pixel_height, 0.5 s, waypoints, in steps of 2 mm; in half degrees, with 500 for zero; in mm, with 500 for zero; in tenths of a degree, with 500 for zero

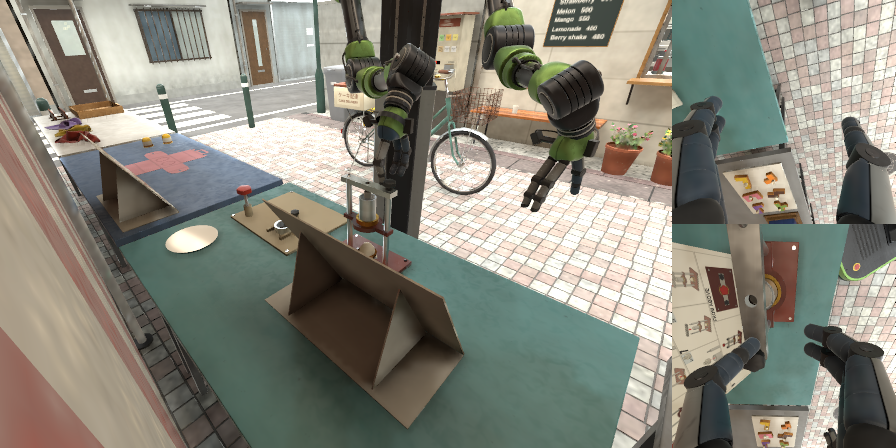R 122 294 714, 0 100 -1, 63 1 78, 49, tips 0 -36 146, 12 30 146, -12 30 147. L 472 325 628, 0 100 0, 90 0 43, 126, tips 0 75 145, 12 -74 147, -12 -74 147. Base. Camera 1358, -2 52 85, 100 4 0

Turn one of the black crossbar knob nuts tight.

R399178531500490500495t500505499i500500500m500500500 L555196516500500500500 B500501501
